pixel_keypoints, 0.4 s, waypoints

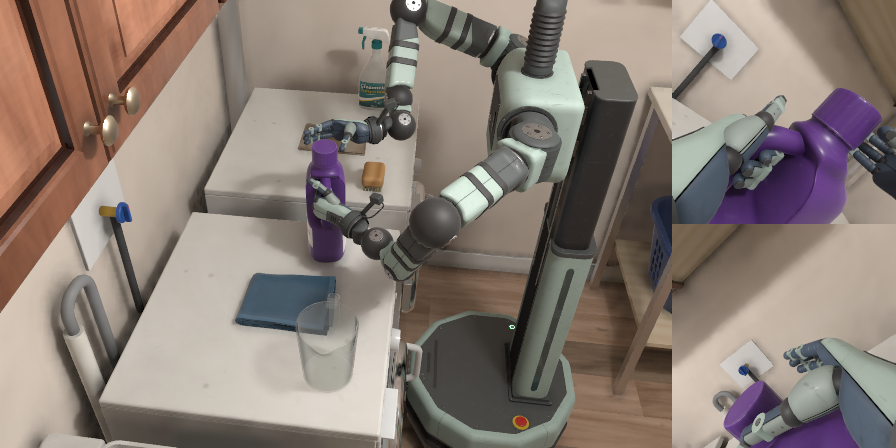R -25 -188 1465, -58 52 -62, -81 -38 44, 81, tips 13 -10 103, 18 89 104, 3 90 105, -11 90 102. L -25 -93 1482, -10 -73 67, 99 -3 12, 0, tips 54 -80 67, 18 -30 57, 5 -28 49, -9 -28 50. Camera 1068, 0 -77 -64

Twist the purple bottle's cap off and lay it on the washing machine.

R523359478503403480471377487t500501500i500499500m500498500 L493495499492438499484438499t499499500i500499494m499496497r499497495
